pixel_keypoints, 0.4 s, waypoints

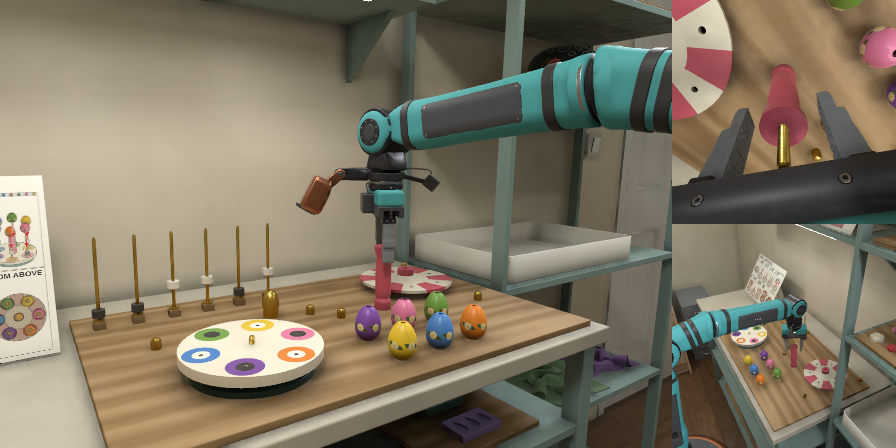R 92 54 933, 0 99 15, 10 15 -98, 56. Base. Camera 318, 1 -99 -16

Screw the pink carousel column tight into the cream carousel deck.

R548457502543545499550558505 B500500500
